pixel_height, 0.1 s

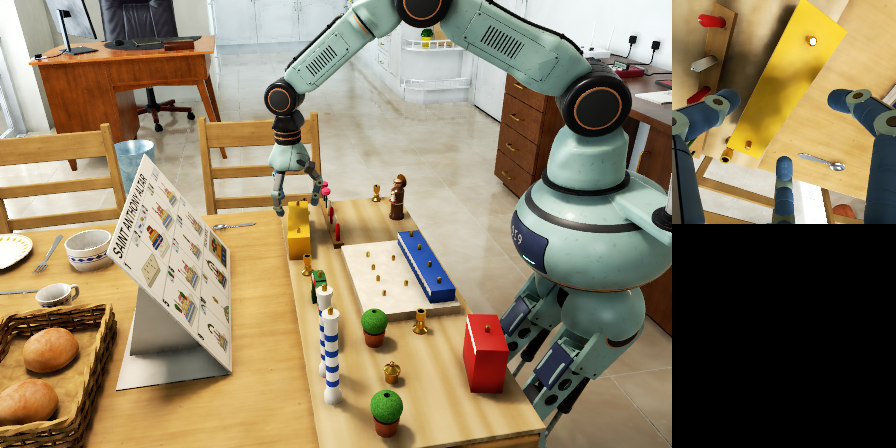R -115 547 1147, 0 100 -1, -100 0 -8, 86, tips 0 -51 146, 44 26 147, -44 26 146. Base. Camera 663, -1 47 88, 100 2 0

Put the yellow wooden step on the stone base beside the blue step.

R291204106501500501499t500500500i500500500m500500500
